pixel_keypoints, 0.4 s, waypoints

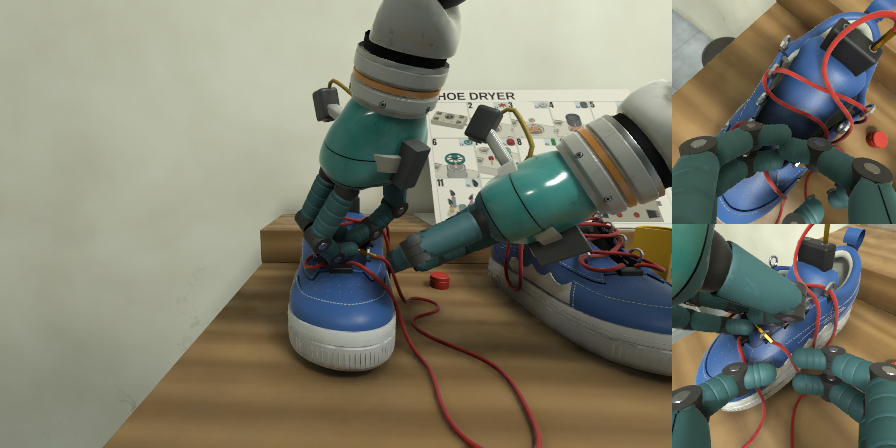R 67 34 287, -66 44 61, 64 -8 76, 12, tips 0 -15 129, 12 14 130, -12 14 131. L 12 22 299, -17 73 66, 83 -26 49, 0, tips 0 5 129, 12 -3 131, -12 -7 130. Base. Head 0 10. Camera 158, 0 -98 -17

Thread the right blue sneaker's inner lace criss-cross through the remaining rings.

R697461501560554507573546495i500500500m500500500 L529361493t500497498i500502499m500501499 E501500
